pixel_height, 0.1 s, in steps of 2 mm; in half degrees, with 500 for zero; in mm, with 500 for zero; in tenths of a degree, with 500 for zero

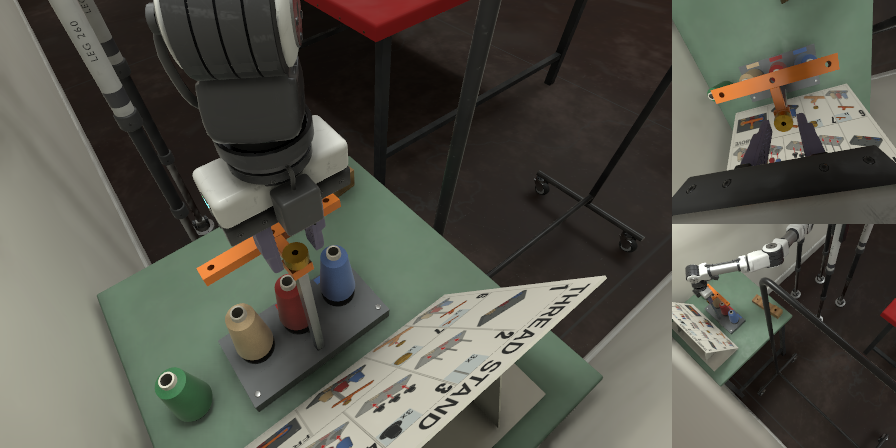R -62 319 224, 0 100 0, 83 0 55, 36. Base. Camera 1379, -5 79 62, 100 7 0

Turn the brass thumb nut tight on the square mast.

R293247529500446499500 B500500500
